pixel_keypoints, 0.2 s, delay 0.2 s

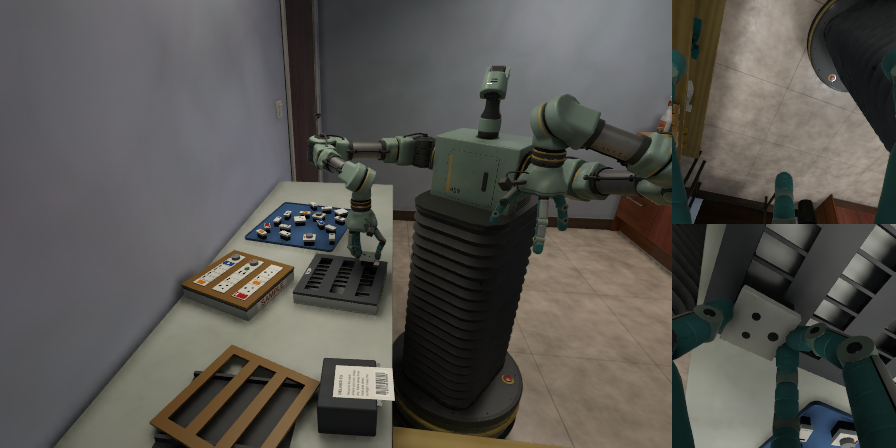R 78 91 1130, 4 91 42, -96 -8 27, 28, tips 0 -49 147, 6 7 145, -6 7 145. L 429 12 811, 1 90 43, -69 -30 66, 142, tips 0 82 147, 71 -41 147, -71 -41 147. Base. Camera 658, -1 -90 -43

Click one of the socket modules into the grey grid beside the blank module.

R526491490532546492521544488t500522496i489489491m511489491 L705429501657491501733525501 B500500500
